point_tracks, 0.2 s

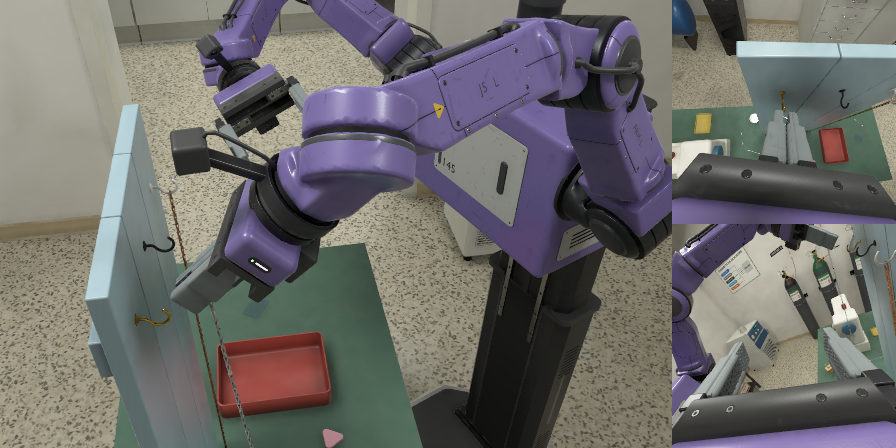R -73 -110 841, 42 63 -65, -86 51 -6, 94. L -122 57 561, -66 54 52, 8 -64 76, 5. Base. Camera 1056, -1 -77 -64
0: (247.1, 91.2, 0.920)
1: (316.3, 115.0, 0.845)
2: (240.2, 159.8, 0.838)
10: (279.2, 212.2, 0.498)
11: (196.9, 278.6, 0.570)
12: (189.6, 299.7, 0.551)
base: (0.000, 0.000, 0.000)

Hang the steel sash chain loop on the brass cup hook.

0: (247.2, 91.2, 0.920)
1: (316.4, 114.9, 0.845)
2: (240.3, 159.7, 0.838)
10: (275.2, 212.2, 0.498)
11: (192.7, 280.7, 0.568)
12: (186.8, 297.5, 0.553)
